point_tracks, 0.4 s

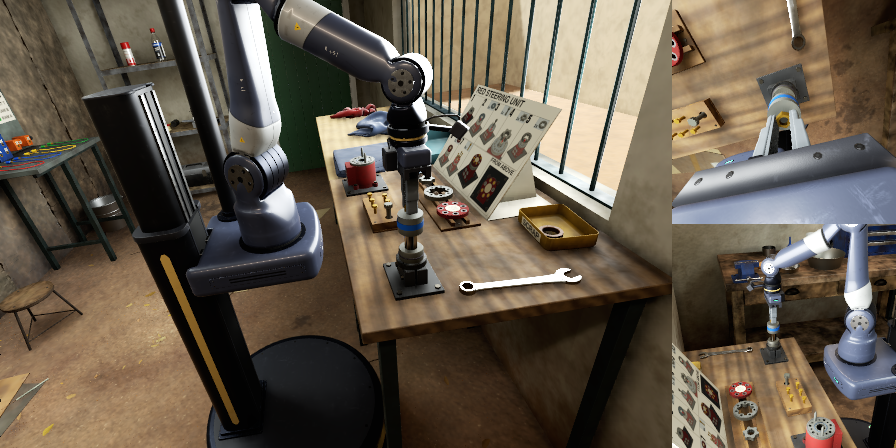R 140 -38 675, 12 87 48, 8 48 -87, 18. Base. Camera 491, -12 -87 -48
0: (407.5, 141.3, 0.617)
1: (406.2, 198.9, 0.692)
2: (411.6, 207.5, 0.659)
base: (0.000, 0.000, 0.000)

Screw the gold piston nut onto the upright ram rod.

0: (407.2, 141.9, 0.617)
1: (405.4, 198.3, 0.697)
2: (412.2, 209.3, 0.654)
